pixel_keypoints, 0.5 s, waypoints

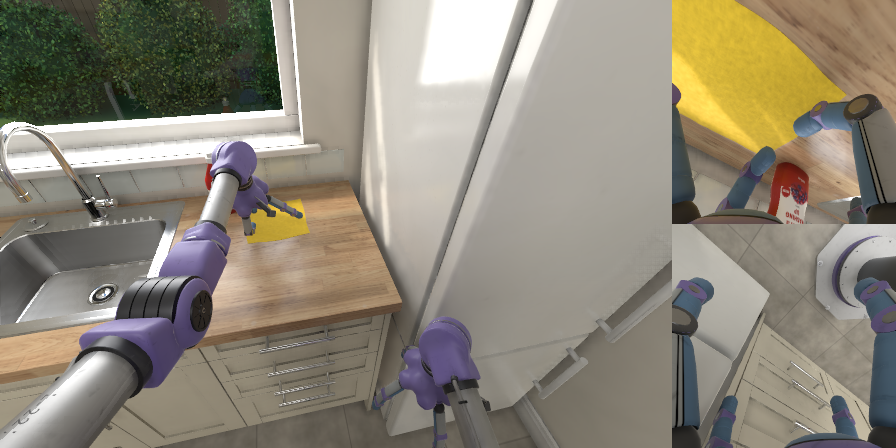R 209 434 727, 0 76 65, -99 9 -11, 195, tips 0 -110 179, 109 0 179, 0 109 179, -109 0 179. L -264 -16 932, -7 52 85, 7 85 -52, 36, tips 0 28 163, 146 0 157, 0 -28 163, -146 0 157. Camera 1539, 0 -76 -65

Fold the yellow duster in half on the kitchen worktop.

R592726500 L409457505418507492418483503t500500500i500500500m500500500r500500501
